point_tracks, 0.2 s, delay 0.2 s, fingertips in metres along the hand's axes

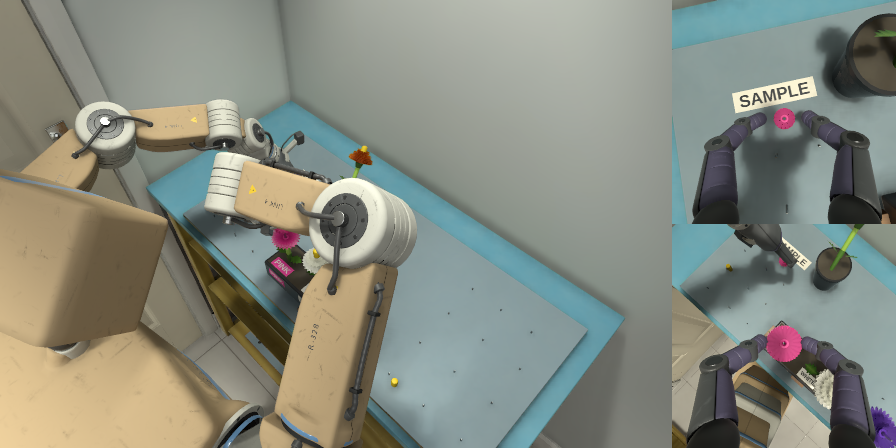R -102 -4 939, 8 16 98, 99 6 -9, 38, tips 0 -27 146, 0 27 146. L -78 -97 1190, 45 32 84, 56 63 -54, 41, tips 0 29 146, 0 -28 147. Base. Camera 917, -4 -63 -78
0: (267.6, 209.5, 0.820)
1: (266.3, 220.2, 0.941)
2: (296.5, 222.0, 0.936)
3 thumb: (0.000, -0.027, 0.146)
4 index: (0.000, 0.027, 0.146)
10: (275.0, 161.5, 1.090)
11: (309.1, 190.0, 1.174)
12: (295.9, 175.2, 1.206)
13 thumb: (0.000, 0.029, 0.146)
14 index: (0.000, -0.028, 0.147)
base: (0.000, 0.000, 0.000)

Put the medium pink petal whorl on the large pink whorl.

0: (269.2, 215.0, 0.832)
1: (271.5, 225.1, 0.952)
2: (293.7, 226.4, 0.948)
3 thumb: (0.000, -0.022, 0.145)
4 index: (0.000, 0.019, 0.144)
10: (276.8, 169.7, 1.107)
11: (310.2, 197.2, 1.191)
12: (297.1, 182.5, 1.224)
14 index: (0.000, -0.029, 0.147)
